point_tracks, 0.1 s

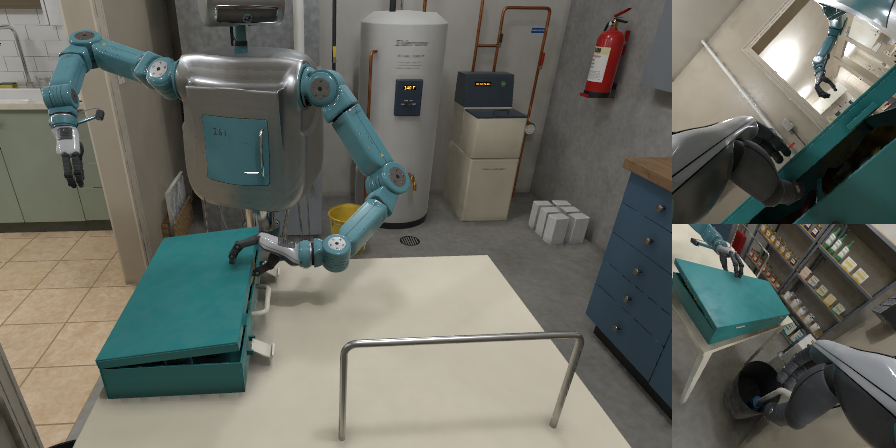R -685 -119 1194, -1 90 44, 33 42 -85, 34, tips 15 23 124, 21 71 125, 4 71 126. L -219 97 1049, -81 56 20, 58 70 40, 39, tips 15 -20 124, 21 -74 125, 4 -74 125. Base. Camera 1477, 1 -89 -45
0: (66.8, 134.0, 1.140)
1: (79.9, 175.0, 1.216)
2: (76.8, 181.8, 1.171)
3: (0.015, 0.023, 0.124)
4: (0.021, 0.071, 0.125)
5: (0.004, 0.071, 0.126)
10: (281.7, 236.0, 1.026)
11: (249.9, 272.4, 1.061)
12: (233.2, 255.7, 1.038)
13: (0.015, -0.020, 0.124)
14: (0.021, -0.074, 0.125)
15: (0.004, -0.074, 0.125)
base: (0.000, 0.000, 0.000)

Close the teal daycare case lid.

0: (66.8, 134.1, 1.141)
1: (79.9, 175.0, 1.216)
2: (76.8, 181.8, 1.171)
5: (0.004, 0.071, 0.125)
10: (283.0, 240.2, 1.031)
11: (250.2, 275.4, 1.065)
12: (234.6, 259.3, 1.042)
13: (0.016, -0.022, 0.124)
14: (0.021, -0.073, 0.126)
15: (0.004, -0.073, 0.126)
